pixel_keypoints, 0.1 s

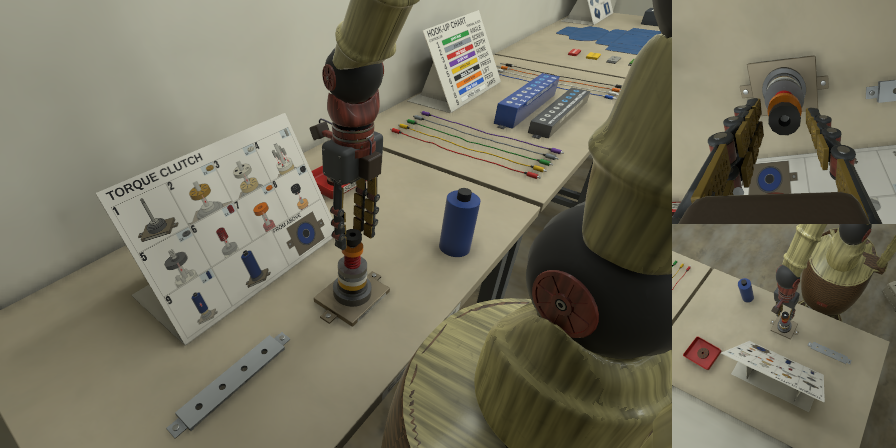R 29 12 771, 2 80 60, -71 43 -56, 47. Base. Camera 638, -2 -80 -60

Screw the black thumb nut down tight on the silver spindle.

R516421499523495503507522495 B500500500
